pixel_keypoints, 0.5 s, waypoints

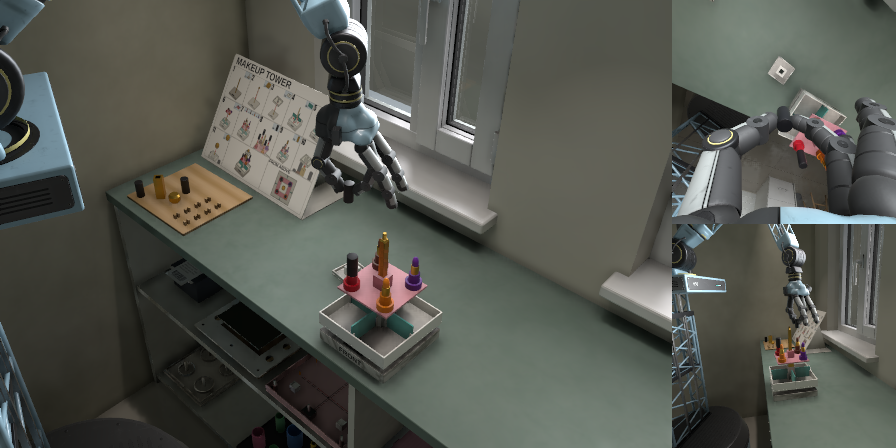R 24 -78 1354, 4 81 58, 95 16 -28, 14, tips 0 -19 175, 30 100 174, 0 18 177, -30 95 176. Base. Camera 1009, 0 -80 -59

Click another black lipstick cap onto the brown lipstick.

R544395441538479441550480447t500519492i500499501m500471487r500500500 B500500500
